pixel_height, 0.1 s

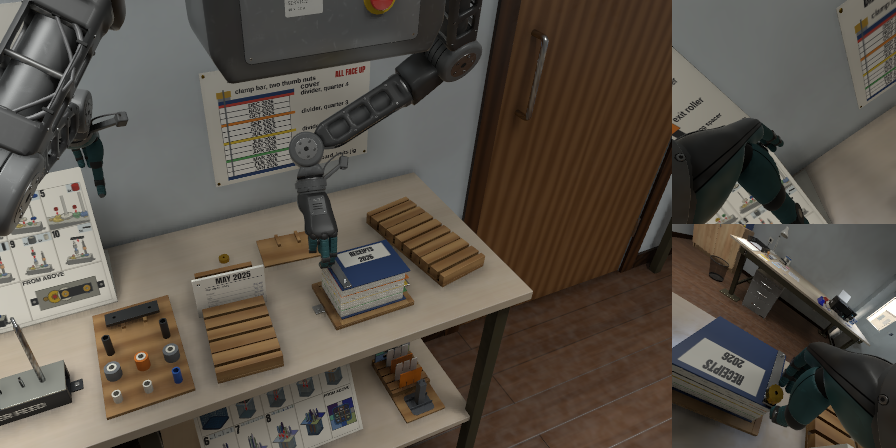R -27 801 927, -4 100 -1, 27 0 -96, 29, tips 17 26 124, 20 72 126, 6 69 126, -10 42 57. L -466 619 954, 0 100 0, 39 0 -92, 96, tips 15 12 123, 21 -106 124, 4 -106 125, -13 -107 122. Base. Camera 915, 0 61 79, 100 0 0

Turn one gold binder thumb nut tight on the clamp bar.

R329253112501439497496t500500500i502492499m500500500r500499499 L099175295500500500500 B500500500
